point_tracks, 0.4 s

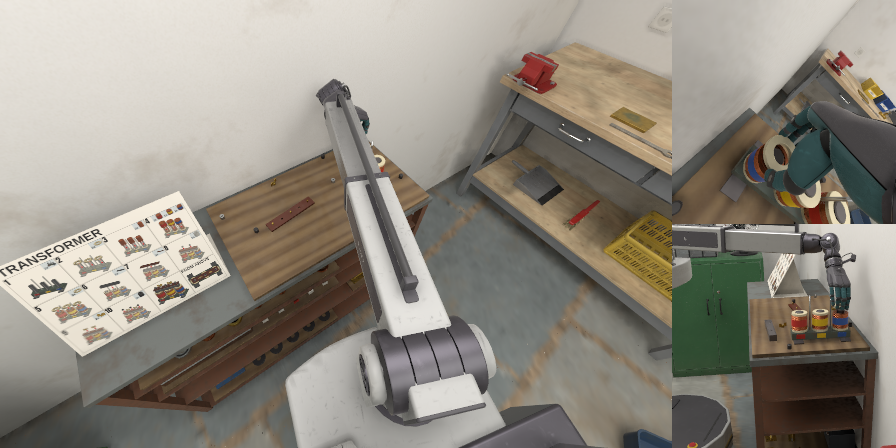R 65 -353 1090, 0 56 83, 78 -51 35, 51, tips 15 13 123, 21 78 123, 4 79 123, -13 72 119, -27 74 108. Base. Camera 837, 0 -57 -82
0: (353.8, 101.9, 0.991)
1: (344.9, 134.4, 1.078)
2: (359.0, 127.0, 1.103)
3: (0.015, 0.013, 0.123)
4: (0.021, 0.078, 0.123)
5: (0.004, 0.079, 0.123)
6: (-0.013, 0.072, 0.119)
7: (-0.027, 0.074, 0.108)
base: (0.000, 0.000, 0.000)

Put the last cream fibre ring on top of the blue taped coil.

0: (353.6, 102.8, 0.994)
1: (346.3, 134.3, 1.083)
2: (357.3, 128.5, 1.103)
3: (0.014, 0.018, 0.121)
4: (0.021, 0.073, 0.123)
5: (0.004, 0.074, 0.122)
